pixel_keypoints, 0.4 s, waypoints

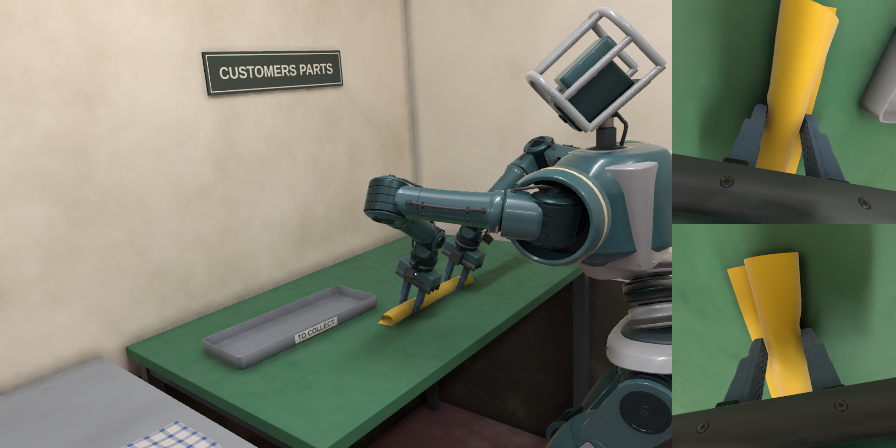R 344 167 1608, -18 87 46, 70 44 -56, 34. L 196 214 1466, -18 88 44, -70 -43 57, 33. Base. Camera 571, -10 -97 -22

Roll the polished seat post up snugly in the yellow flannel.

R624530506609579501622589503 L579560506565613500578624503 B500500500
